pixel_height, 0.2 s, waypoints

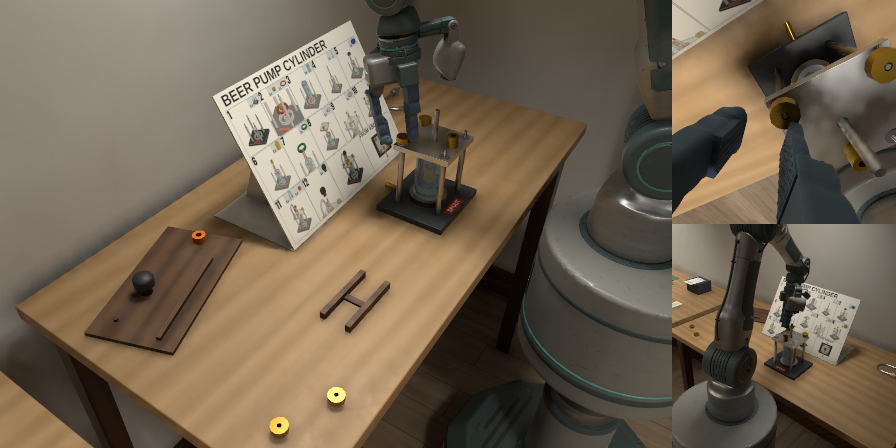R 127 522 912, 16 98 -13, 97 -13 20, 32. Base. Camera 695, 0 62 78, 100 0 0

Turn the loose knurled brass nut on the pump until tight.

R408130177505500501500 B500500500
